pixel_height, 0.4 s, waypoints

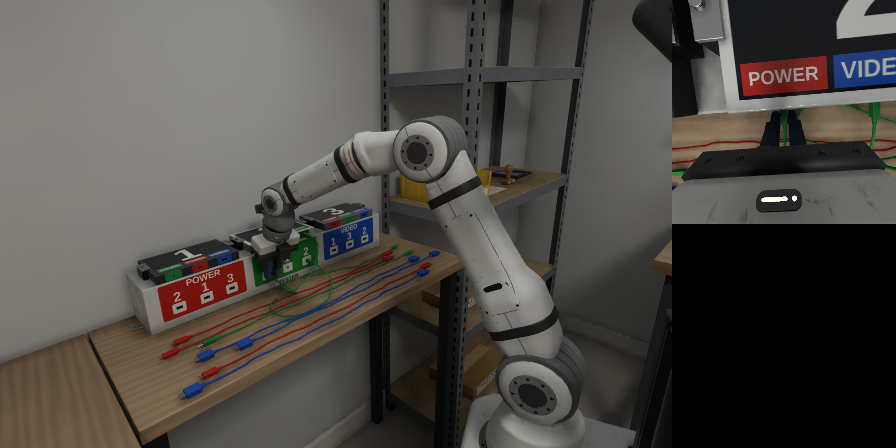R -183 427 917, -23 94 26, 75 0 66, 11. Camera 481, -1 31 95, 100 5 0

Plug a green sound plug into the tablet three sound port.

R271271061500500500513
